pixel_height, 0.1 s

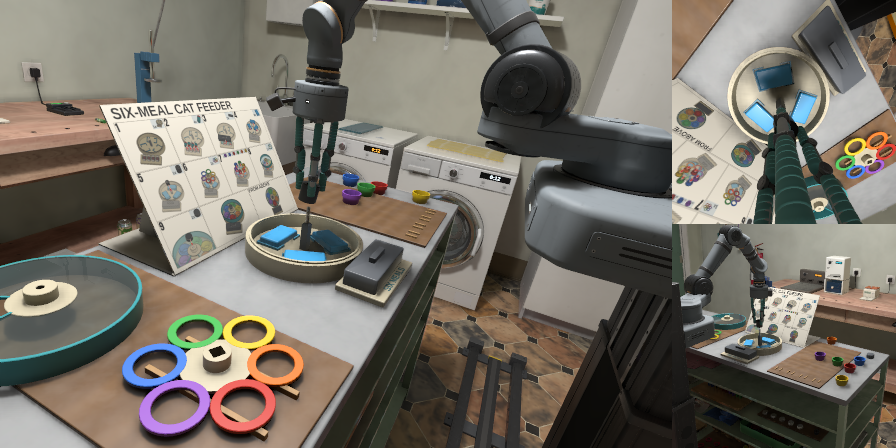R -18 251 778, 0 100 0, 90 0 -43, 37. Base. Camera 409, 5 39 92, 99 -13 0

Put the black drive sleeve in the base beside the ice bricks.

R309190145500500500491 B500500500
